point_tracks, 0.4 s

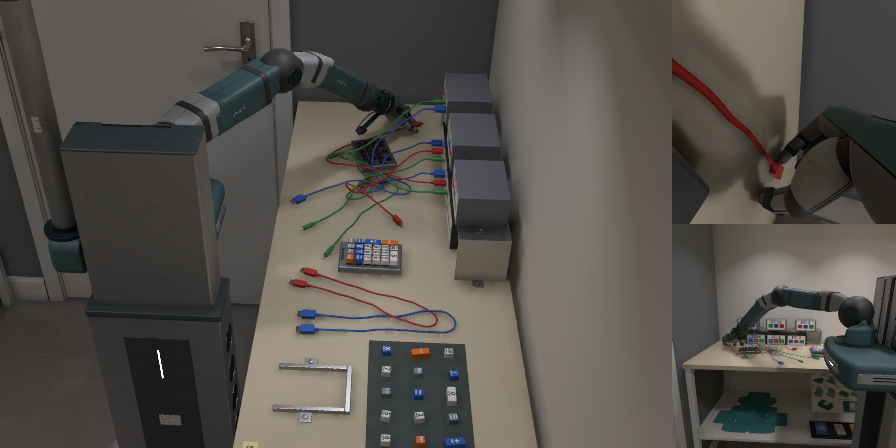R 212 -276 2320, 73 52 44, -5 -60 80, 20, tips 15 22 124, 15 71 125, 6 44 74. Base. Camera 1184, 0 -80 -60
0: (380.9, 98.1, 2.267)
1: (412.5, 127.1, 2.304)
2: (410.7, 119.8, 2.336)
3: (0.015, 0.022, 0.124)
4: (0.015, 0.071, 0.125)
5: (0.006, 0.044, 0.074)
base: (0.000, 0.000, 0.000)

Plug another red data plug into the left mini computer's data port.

0: (382.1, 96.9, 2.273)
1: (413.7, 125.8, 2.309)
2: (411.8, 118.5, 2.342)
4: (0.015, 0.072, 0.125)
